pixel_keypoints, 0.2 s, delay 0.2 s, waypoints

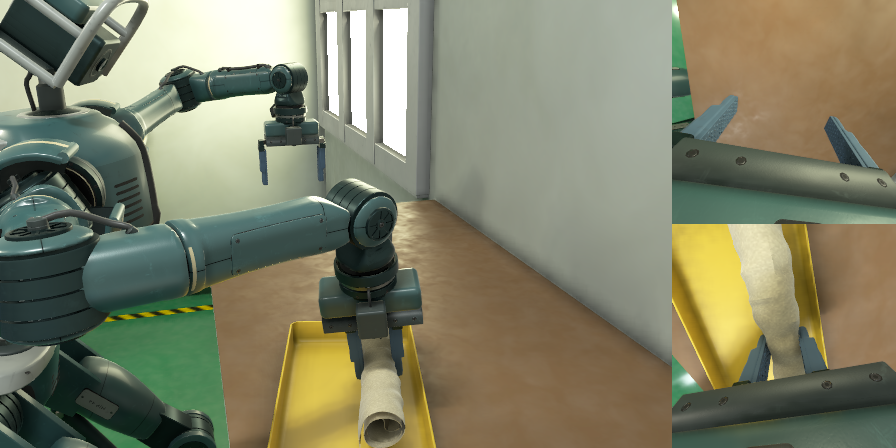R 51 169 760, 13 86 49, 99 -11 -6, 33. L -93 -102 1371, 2 95 32, 98 -8 19, 110. Base. Camera 1266, -2 -95 -31

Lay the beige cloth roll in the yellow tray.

R505630516499749514534744515 L454346500 B500500500
